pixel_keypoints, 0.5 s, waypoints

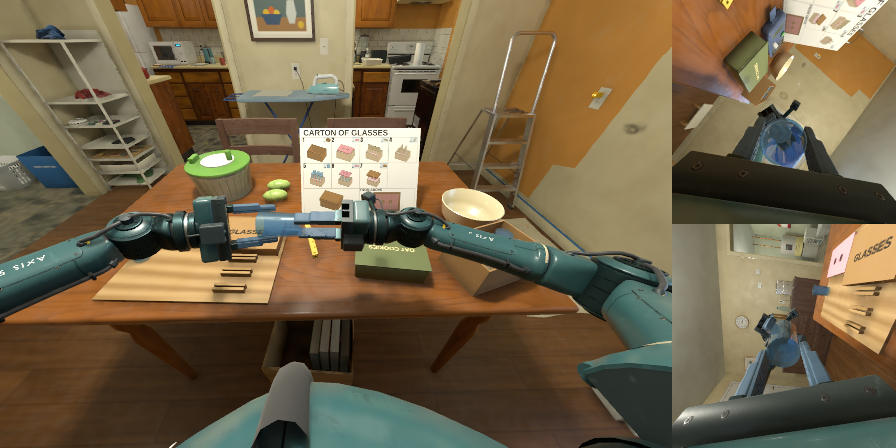R -63 4 428, -100 -1 1, 1 51 86, 43. L -129 -1 438, 93 -9 36, 0 -97 -26, 51. Base. Head -9 40. Camera 1268, 0 -77 -64

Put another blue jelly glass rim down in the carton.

R529502500464491510468511490 L364507500432465495435529504 E497501
